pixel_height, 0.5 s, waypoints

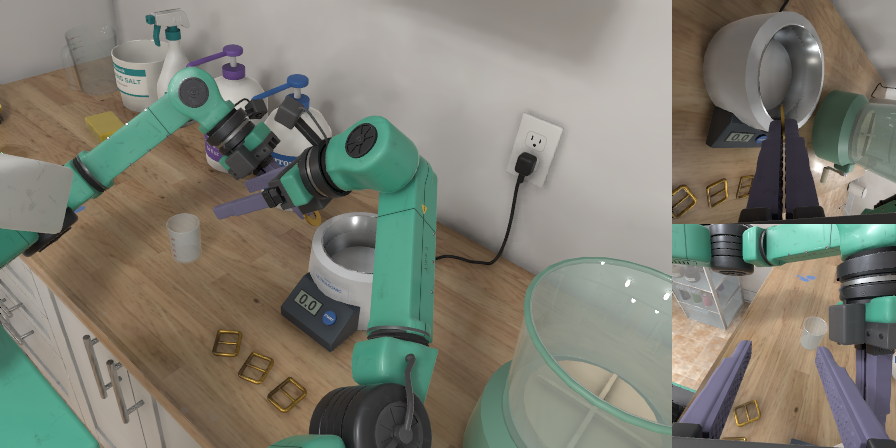R -98 453 619, -73 57 37, 46 0 89, 61. L -12 518 689, 71 68 -21, 66 -74 -15, 2. Camera 692, 4 62 78, 100 -7 0

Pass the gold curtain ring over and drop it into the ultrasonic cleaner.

R239197239500500500500 L349210171508490523498
